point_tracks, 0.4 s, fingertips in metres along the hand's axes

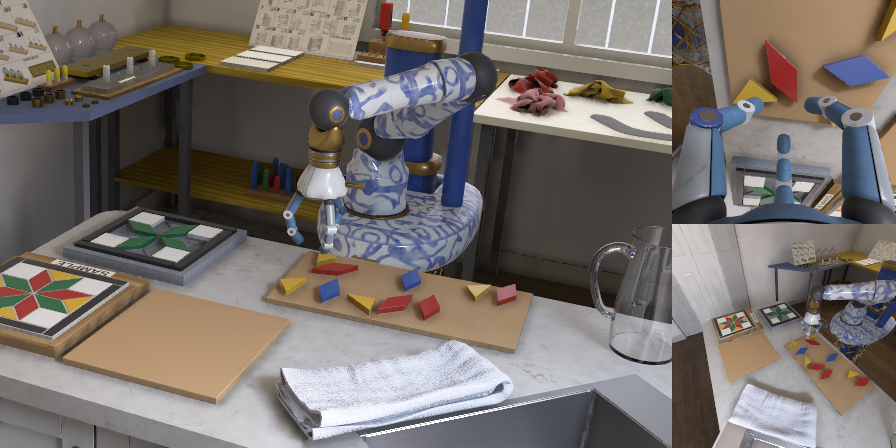R -34 29 1896, -8 93 36, -63 23 -74, 54, tips 0 -35 147, 30 18 147, -30 17 146. Base. Camera 789, 7 -93 -36
0: (321.9, 177.8, 1.852)
1: (329.5, 233.5, 1.923)
2: (304.1, 243.1, 1.868)
3 thumb: (0.000, -0.035, 0.147)
4 index: (0.030, 0.018, 0.147)
5 middle: (-0.030, 0.017, 0.146)
base: (0.000, 0.000, 0.000)

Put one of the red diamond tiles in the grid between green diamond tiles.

0: (336.3, 195.5, 1.860)
1: (342.4, 249.9, 1.932)
2: (320.2, 261.1, 1.874)
4 index: (0.031, 0.018, 0.147)
5 middle: (-0.031, 0.017, 0.146)
